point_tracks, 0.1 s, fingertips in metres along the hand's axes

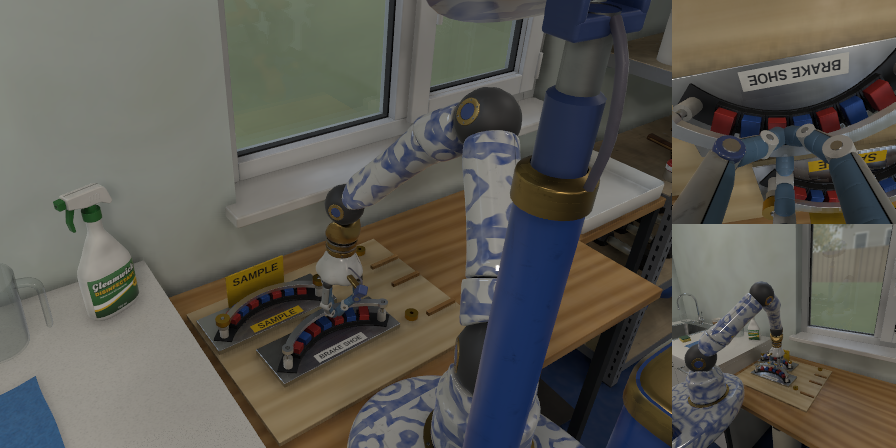R -1 176 1235, -7 84 54, -100 -9 2, 6, tips 0 -5 146, 6 3 146, -18 11 146. Base. Camera 905, 1 -83 -55
0: (338.5, 261.7, 1.170)
1: (340.7, 309.4, 1.234)
2: (328.2, 308.2, 1.235)
3 thumb: (0.000, -0.005, 0.146)
4 index: (0.006, 0.003, 0.146)
5 middle: (-0.018, 0.011, 0.146)
base: (0.000, 0.000, 0.000)

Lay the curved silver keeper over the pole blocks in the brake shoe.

0: (338.5, 263.2, 1.172)
1: (343.9, 311.0, 1.236)
2: (325.0, 309.2, 1.237)
3 thumb: (0.000, 0.017, 0.131)
4 index: (-0.020, -0.012, 0.123)
5 middle: (0.011, -0.007, 0.127)
